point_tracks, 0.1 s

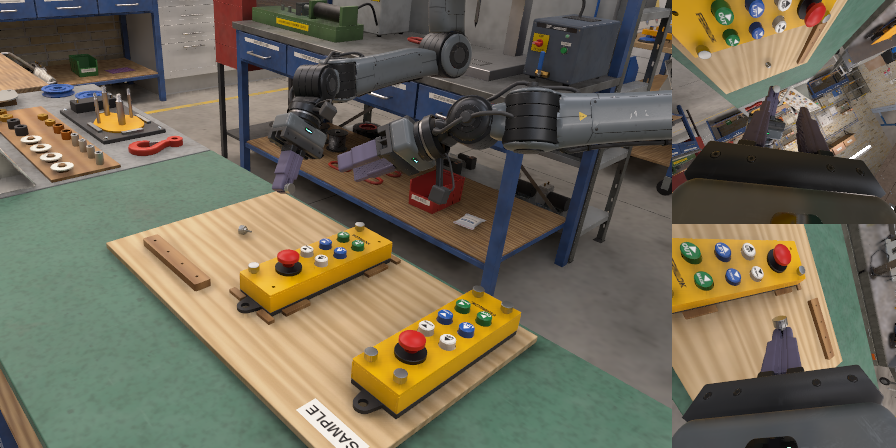R -97 -70 1045, -28 93 -22, -68 -36 -64, 2. L 28 -93 940, -84 26 48, -54 -26 -80, 38. Base. Camera 565, 5 -88 -47
0: (300.8, 125.0, 1.072)
1: (285.8, 186.9, 1.052)
2: (276.8, 182.0, 1.038)
10: (419.4, 142.0, 0.883)
11: (343.0, 159.9, 0.917)
12: (361.5, 172.0, 0.964)
base: (0.000, 0.000, 0.000)

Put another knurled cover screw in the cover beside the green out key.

0: (306.1, 117.1, 1.085)
1: (294.6, 172.9, 1.037)
2: (287.5, 166.7, 1.024)
10: (408.5, 141.2, 0.900)
11: (333.3, 150.5, 0.937)
12: (351.0, 170.8, 0.978)
